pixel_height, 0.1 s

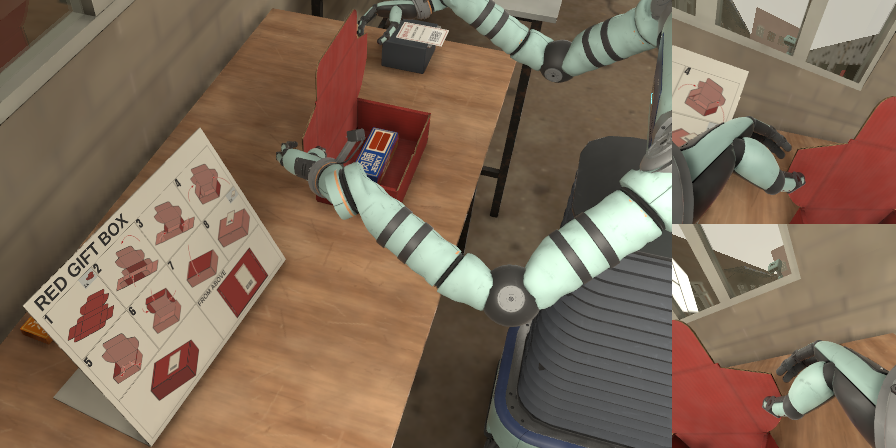R 77 837 1365, -48 42 -77, -85 0 53, 31, tips 13 17 104, 18 61 105, 4 61 105. L -52 837 995, 11 42 90, 99 0 -12, 31, tips 13 -18 105, 18 -61 105, 3 -61 105. Base. Camera 1033, 0 72 70, 100 0 0

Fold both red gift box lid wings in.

R366044186500500500501t500500500i500499500 L307144186500500500501t500500500i500500500m500500500 B500500500
